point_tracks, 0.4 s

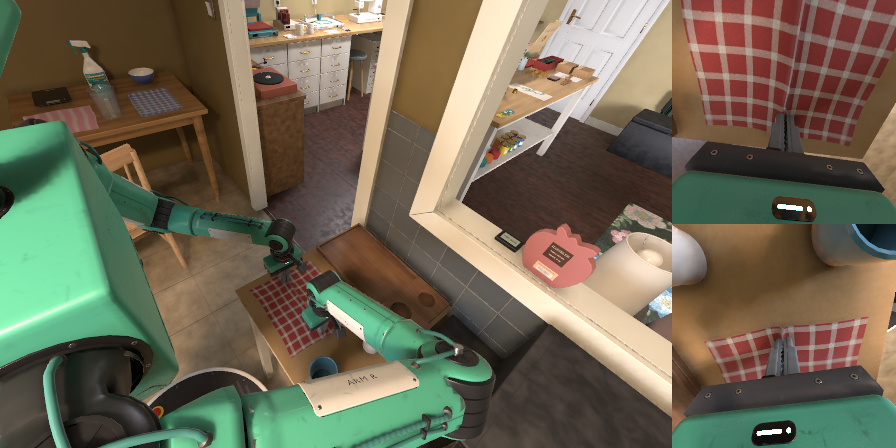R -41 303 882, -7 70 71, -79 39 -47, 2. L -168 178 991, -6 71 71, -80 39 -46, 2. Base. Camera 855, 8 -70 -71
0: (322.7, 305.6, 0.797)
1: (323.9, 324.2, 0.887)
2: (317.8, 328.3, 0.877)
10: (281.7, 253.9, 0.906)
11: (281.1, 278.6, 0.986)
12: (287.0, 275.5, 0.996)
base: (0.000, 0.000, 0.000)

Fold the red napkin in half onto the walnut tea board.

0: (324.1, 294.9, 0.758)
1: (325.1, 315.9, 0.847)
2: (319.3, 319.8, 0.838)
10: (280.5, 241.5, 0.869)
11: (279.4, 268.2, 0.948)
12: (286.1, 264.8, 0.959)
